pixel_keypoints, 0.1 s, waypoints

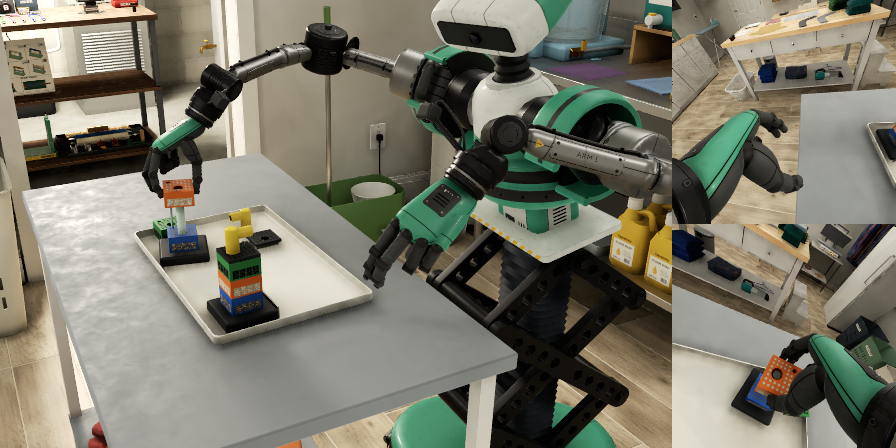R -307 -67 1481, 4 97 23, -96 10 -27, 50, tips 16 10 124, 24 75 125, 6 74 124, -10 43 56, -22 42 51. L 78 53 1042, -32 73 60, 62 -32 72, 71, tips 15 -3 124, 24 -90 125, 6 -90 125, -10 -41 66, -21 -39 60. Base. Camera 685, -1 -91 -41

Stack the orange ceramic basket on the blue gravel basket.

R336376508356466507327470510t503542489i498482496m499481494r500500500l500500500 L589458500574540501534578498t500500500i500499500m500500500r500500499l500500500 B500500500
